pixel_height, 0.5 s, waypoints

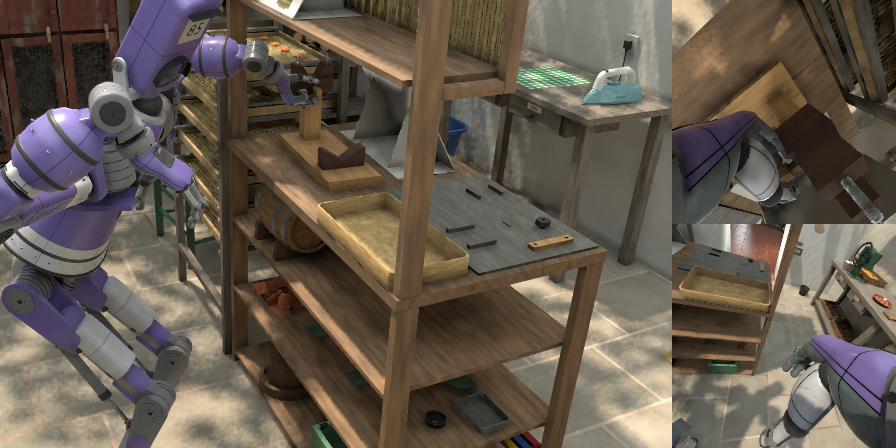R -275 605 1255, -17 97 19, 98 17 0, 80, tips 15 -1 124, 21 95 125, 4 94 125, -12 95 122. L -36 661 2226, 91 6 40, 10 -99 -9, 32, tips 16 -24 124, 24 -70 126, 6 -71 126, -10 -41 62. Base. Camera 864, 2 44 90, 100 -5 0

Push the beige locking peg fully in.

R166208258500500500500t500500500i500500500m500500500r500500500 L313089202500500500503t499502500i500498500m500499499r500500504 B500500500
